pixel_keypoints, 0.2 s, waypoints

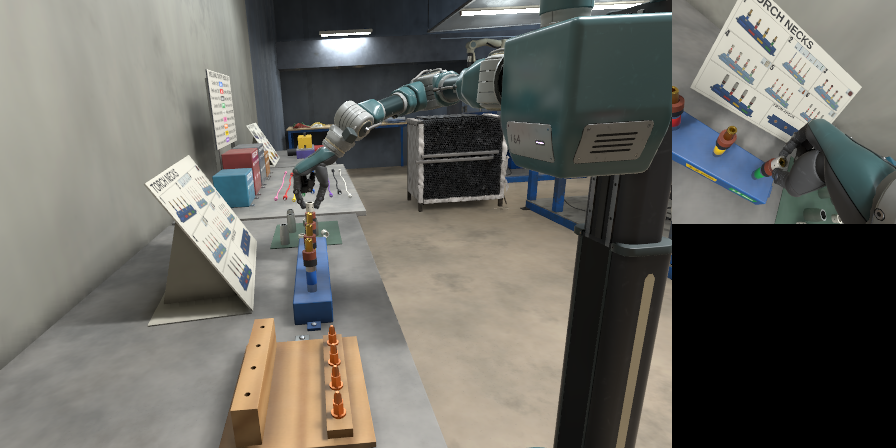R -63 -50 992, -1 96 28, -100 1 -6, 6, tips 15 32 124, 15 62 125, 7 44 68, -10 42 60, -22 40 54. Base. Camera 1180, -5 -96 -29

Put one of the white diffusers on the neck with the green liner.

R473396501477470501470470501t500505499i501495499m500500500r500499501l501500501 B500500500
